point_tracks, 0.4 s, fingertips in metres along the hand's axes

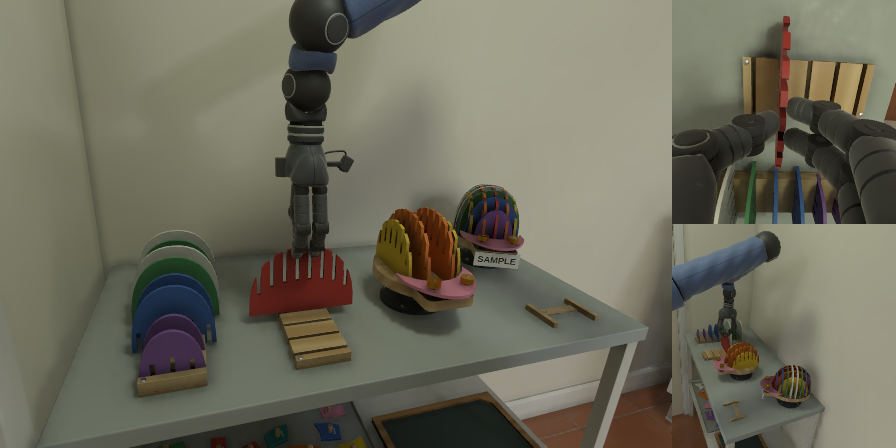R -56 36 718, -4 96 28, 32 28 -91, 3, tips 0 -15 177, 15 11 178, -15 10 178. Camera 1216, 5 -95 -32
0: (304.1, 175.9, 0.684)
1: (301.4, 241.3, 0.729)
2: (304.6, 245.5, 0.708)
3 thumb: (0.000, -0.015, 0.177)
4 index: (0.015, 0.011, 0.178)
5 middle: (-0.015, 0.010, 0.178)

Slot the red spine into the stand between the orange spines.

0: (304.1, 170.5, 0.681)
1: (301.6, 236.7, 0.724)
2: (304.4, 240.4, 0.706)
3 thumb: (0.000, 0.009, 0.165)
4 index: (0.015, -0.006, 0.170)
5 middle: (-0.015, -0.005, 0.170)
